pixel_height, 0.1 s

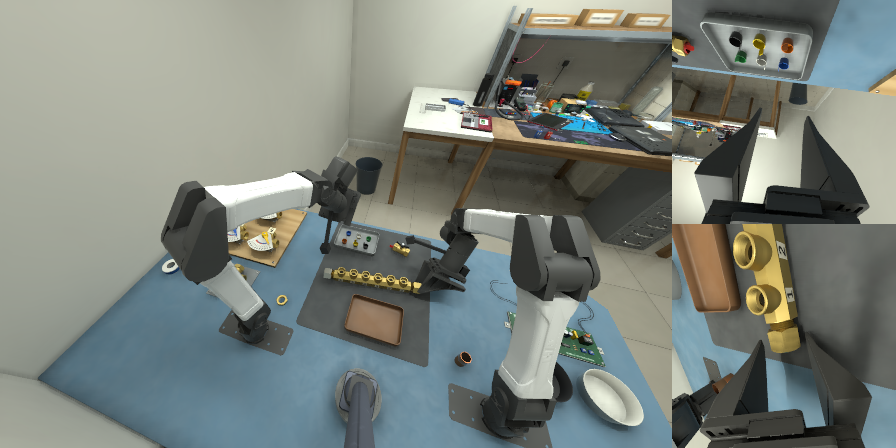R 253 618 341, -38 83 -41, 17 50 85, 48. L 14 511 508, 28 76 59, -90 0 43, 50. Camera 645, 0 72 70, 100 0 0

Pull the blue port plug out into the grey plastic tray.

R419281038500498501500 L339220134500500500500
